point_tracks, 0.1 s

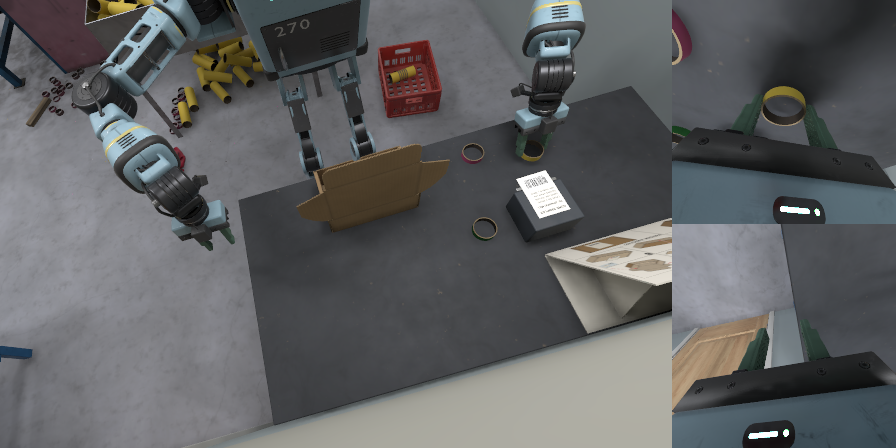R -282 43 875, 16 53 83, 96 -29 -1, 45. L 530 -206 977, 19 63 76, 96 -29 0, 57. Base. Camera 1692, -12 -41 -90
0: (194.7, 213.7, 0.775)
1: (206.1, 244.6, 0.875)
2: (231.6, 236.9, 0.875)
10: (541.5, 108.3, 0.886)
11: (544.4, 142.6, 0.977)
12: (517.1, 150.9, 0.977)
base: (0.000, 0.000, 0.000)

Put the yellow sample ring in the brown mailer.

0: (194.5, 213.4, 0.775)
1: (206.0, 244.4, 0.875)
2: (231.5, 236.7, 0.875)
10: (546.1, 93.0, 0.841)
11: (548.3, 130.6, 0.932)
12: (520.5, 139.0, 0.932)
